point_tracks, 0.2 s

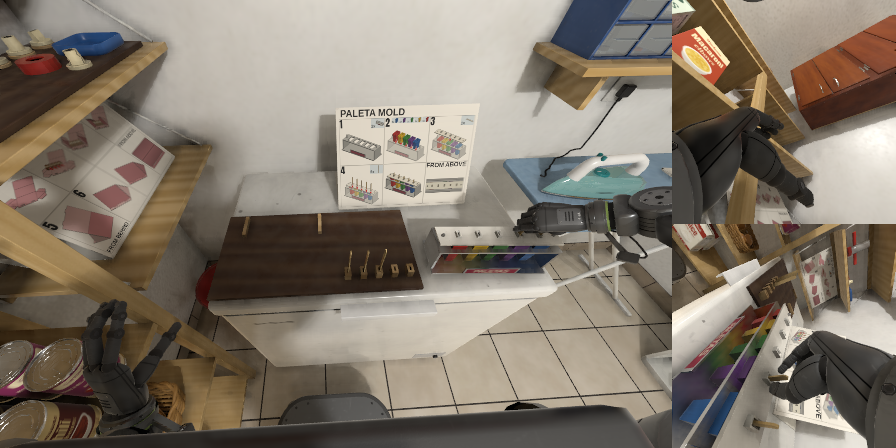R 451 14 585, -6 20 98, -99 -13 -3, 7, tips 12 25 105, 13 53 105, 5 37 60, -9 35 53, -18 32 48. L -281 143 364, 10 -80 59, 30 59 75, 81, tips 13 10 103, 18 -89 104, 3 -90 105, -11 -90 102, -24 -88 86. Base. Head -3 50. Camera 586, 0 -64 -77
0: (572.8, 218.2, 0.468)
1: (527.7, 229.6, 0.586)
2: (516.8, 228.2, 0.585)
3: (0.012, 0.025, 0.105)
4: (0.013, 0.053, 0.105)
5: (0.005, 0.037, 0.060)
6: (-0.009, 0.035, 0.053)
7: (-0.018, 0.032, 0.048)
10: (93.0, 421.0, 0.294)
11: (174.7, 327.4, 0.402)
12: (115.2, 307.5, 0.326)
13: (0.013, 0.010, 0.103)
14: (0.018, -0.089, 0.104)
15: (0.003, -0.090, 0.105)
16: (-0.011, -0.090, 0.102)
17: (-0.024, -0.088, 0.086)
base: (0.000, 0.000, 0.000)
head: (-0.050, 0.880)

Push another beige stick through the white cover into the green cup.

0: (574.7, 216.2, 0.464)
1: (528.9, 228.2, 0.582)
2: (517.9, 226.7, 0.581)
3: (0.013, 0.026, 0.105)
5: (0.005, 0.037, 0.061)
6: (-0.009, 0.035, 0.055)
7: (-0.018, 0.032, 0.049)
10: (92.8, 421.2, 0.293)
11: (174.6, 327.5, 0.402)
12: (115.1, 307.6, 0.326)
head: (-0.047, 0.880)
